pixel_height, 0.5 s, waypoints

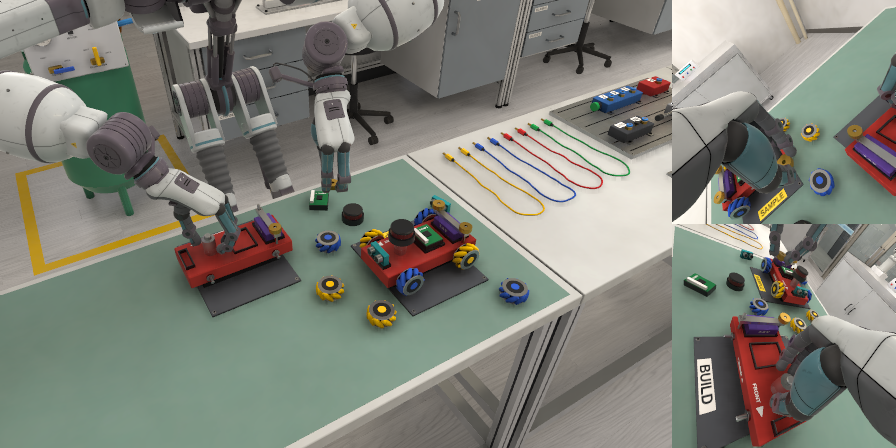R -258 693 783, -1 100 1, 98 1 -18, 37, tips 21 29 153, 33 86 155, 9 87 155. L -15 606 859, 0 100 -4, -27 4 96, 15, tips 21 -34 154, 35 -66 155, 9 -73 155. Base. Camera 780, -1 64 77, 100 1 0

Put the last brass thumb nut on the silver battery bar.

R208239087500500500499t500500500i500499500m500500500 L266185150501484500485t502481495i497509497m500508496 B500500500
